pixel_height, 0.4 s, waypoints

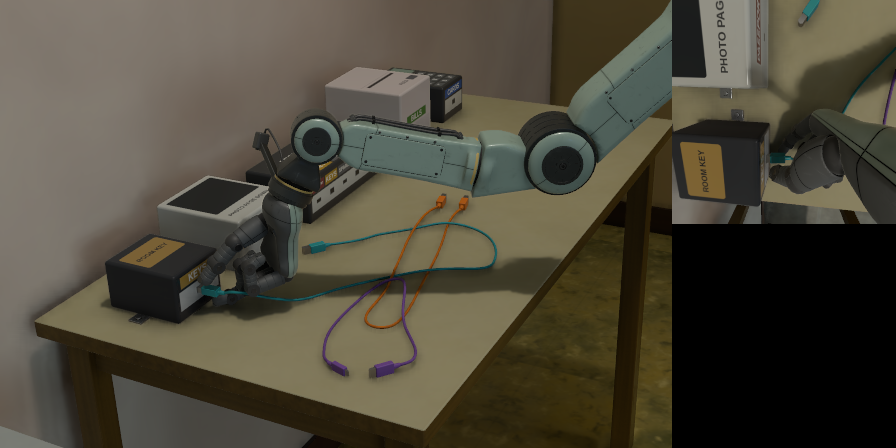R -213 752 1442, -84 40 -36, 35 91 21, 3, tips 26 48 149, 28 91 151, 7 49 77, -13 45 71. Base. Camera 805, -2 42 91, 100 5 0

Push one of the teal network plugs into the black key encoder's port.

R217284050518500490499t500500500i500500500m500500500r500500500 B500500499
